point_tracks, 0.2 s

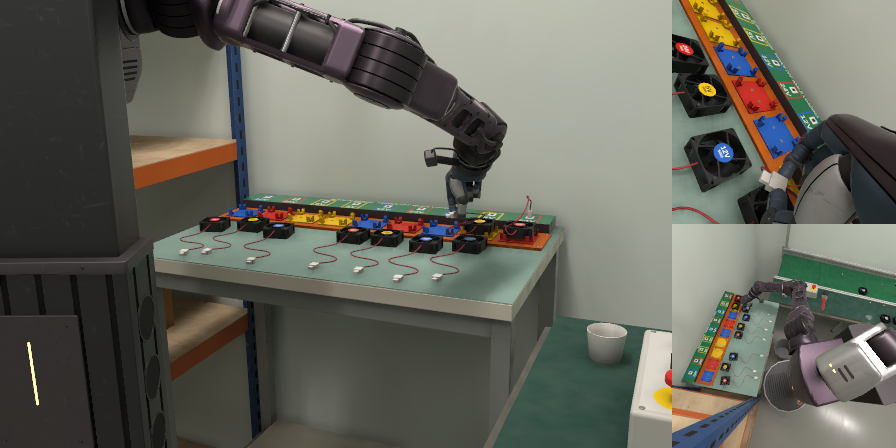R 211 -12 1269, 3 95 32, -5 -32 95, 4, tips 15 26 90, 16 47 92, 5 37 55, -8 35 50, -18 34 45. Base. Camera 379, -3 -97 -25
0: (457.4, 149.1, 1.231)
1: (457.1, 218.3, 1.258)
2: (454.2, 214.1, 1.280)
3: (0.015, 0.026, 0.090)
4: (0.016, 0.047, 0.092)
5: (0.005, 0.037, 0.055)
6: (-0.008, 0.035, 0.050)
7: (-0.018, 0.034, 0.045)
base: (0.000, 0.000, 0.000)

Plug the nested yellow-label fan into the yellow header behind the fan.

0: (458.3, 147.4, 1.248)
1: (462.9, 215.0, 1.277)
2: (462.2, 211.5, 1.296)
3: (0.015, 0.028, 0.089)
4: (0.016, 0.042, 0.090)
